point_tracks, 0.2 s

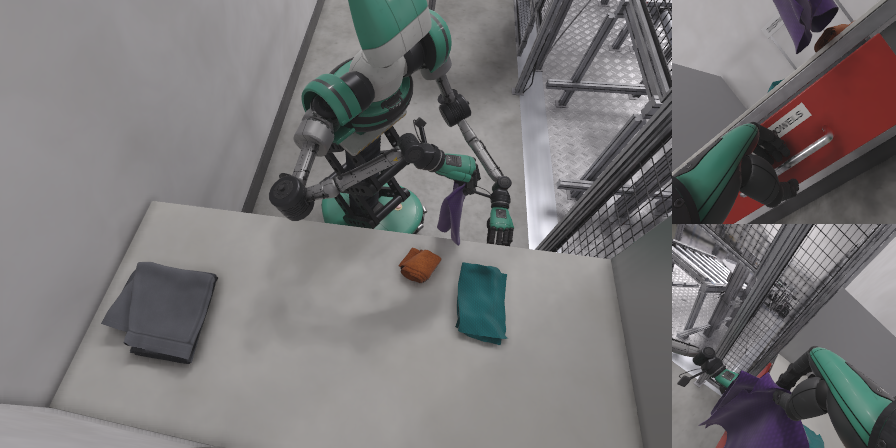R 351 -114 1027, 38 48 79, 92 -10 -38, 0, tips 17 39 123, 20 54 126, 7 53 126, -12 48 122, -27 49 109. L 542 78 1319, -7 93 37, 20 -35 92, 34, tips 15 -22 125, 21 -71 125, 4 -72 126, -13 -72 122, -28 -74 109. Base. Camera 1950, -8 -49 -87
0: (458.0, 154.0, 0.932)
1: (459.5, 181.9, 1.031)
2: (467.1, 180.8, 1.023)
3: (0.017, 0.039, 0.123)
4: (0.020, 0.054, 0.126)
5: (0.007, 0.053, 0.126)
6: (-0.012, 0.048, 0.122)
7: (-0.027, 0.049, 0.109)
10: (497.1, 213.3, 1.275)
11: (487.9, 242.2, 1.344)
12: (490.7, 248.5, 1.295)
13: (0.015, -0.022, 0.125)
14: (0.021, -0.071, 0.125)
15: (0.004, -0.072, 0.126)
16: (-0.013, -0.072, 0.122)
17: (-0.028, -0.074, 0.109)
base: (0.000, 0.000, 0.000)

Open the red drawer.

0: (458.0, 153.9, 0.932)
1: (459.4, 181.8, 1.031)
2: (467.1, 180.7, 1.023)
3: (0.021, 0.075, 0.103)
4: (0.019, 0.030, 0.115)
5: (0.005, 0.041, 0.119)
6: (-0.012, 0.047, 0.122)
10: (496.9, 213.5, 1.275)
11: (487.8, 242.4, 1.344)
12: (490.5, 248.6, 1.295)
13: (0.015, -0.024, 0.125)
14: (0.021, -0.070, 0.125)
15: (0.004, -0.070, 0.126)
16: (-0.013, -0.071, 0.122)
17: (-0.028, -0.073, 0.109)
